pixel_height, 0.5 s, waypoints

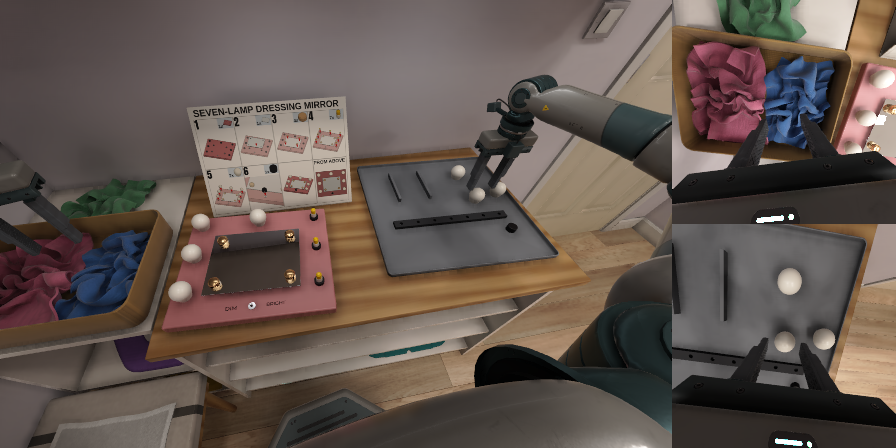R 436 506 593, 0 100 0, 99 0 13, 58. L -570 420 314, 0 100 0, 90 0 43, 60. Base. Head -19 49. Camera 576, 0 76 65, 100 0 0

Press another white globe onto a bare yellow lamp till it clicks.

R477193033500500500500 L053241156500500500500 B500500500
